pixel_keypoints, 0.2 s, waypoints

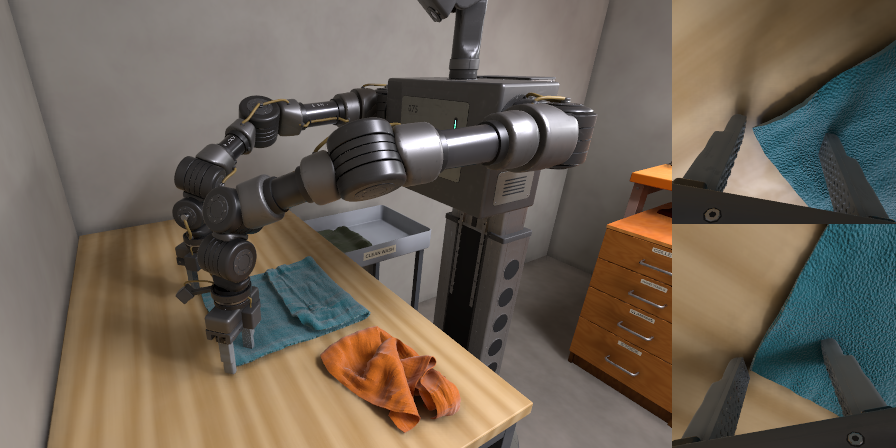R -312 161 913, 0 92 39, 96 10 -25, 58. L -183 246 711, 0 92 39, 28 -38 88, 59. Base. Camera 1320, 0 -92 -39

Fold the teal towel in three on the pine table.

R366534501360596501385602503 L397614505412675499393713509 B500500500
